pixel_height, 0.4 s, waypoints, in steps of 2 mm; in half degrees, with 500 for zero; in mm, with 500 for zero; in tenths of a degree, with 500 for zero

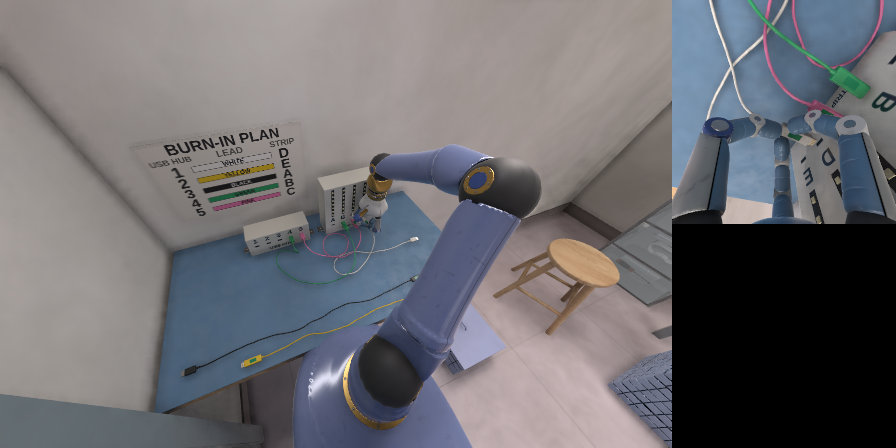R 115 590 546, -5 100 5, -35 -7 93, 11, tips 0 -11 131, 14 5 133, -14 5 133. Base. Camera 1419, 0 73 69, 100 0 0

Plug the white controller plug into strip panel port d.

R367224415500500500489t500502499i491498495m510499495
